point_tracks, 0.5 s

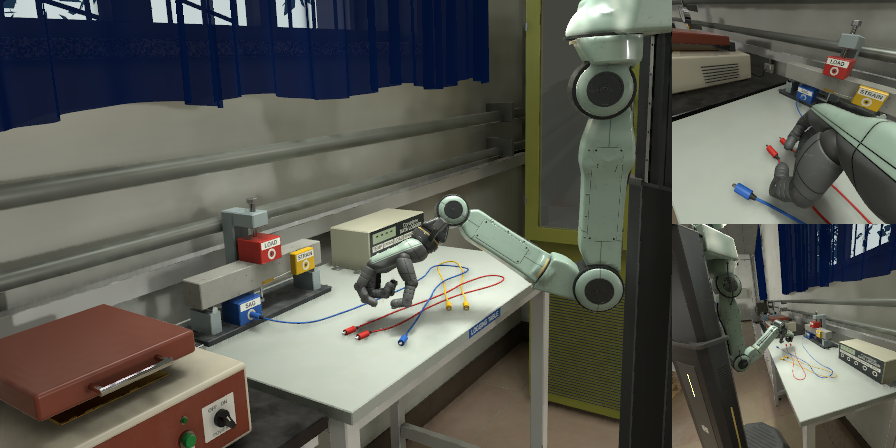R 102 181 1373, -12 96 -24, -97 -6 26, 13, tips 22 34 129, 23 80 131, 8 52 89, -13 48 79. Base. Camera 1387, -6 -97 -22
0: (388.6, 253.1, 1.402)
1: (390.6, 308.6, 1.369)
2: (375.4, 307.2, 1.377)
3: (0.022, 0.034, 0.129)
4: (0.023, 0.080, 0.131)
5: (0.008, 0.052, 0.089)
6: (-0.013, 0.048, 0.079)
base: (0.000, 0.000, 0.000)

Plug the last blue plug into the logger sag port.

0: (396.4, 259.8, 1.399)
1: (408.2, 314.8, 1.371)
2: (392.7, 315.7, 1.372)
3: (0.022, 0.033, 0.129)
5: (0.008, 0.053, 0.089)
